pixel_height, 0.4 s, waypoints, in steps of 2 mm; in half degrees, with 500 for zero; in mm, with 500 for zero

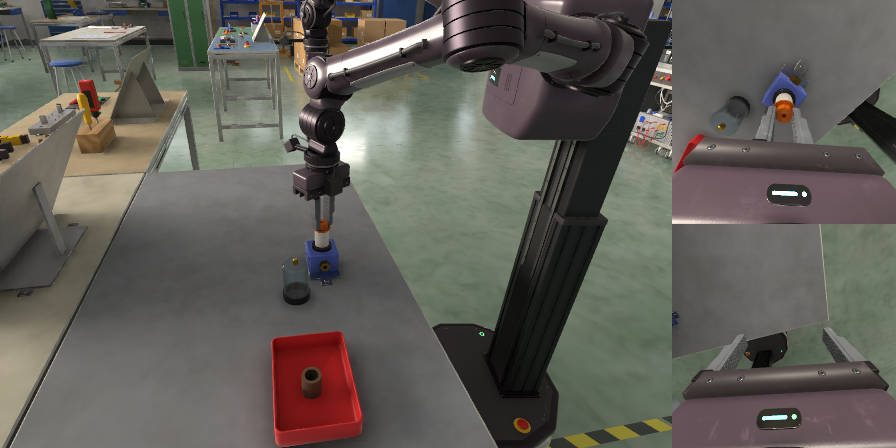R -51 275 1191, 0 100 0, -2 0 100, 110. L -21 425 733, 0 100 0, 74 0 67, 22. Camera 1400, 1 51 86, 100 -2 0

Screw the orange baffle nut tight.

R315095562500500500500 L321220487500605500490
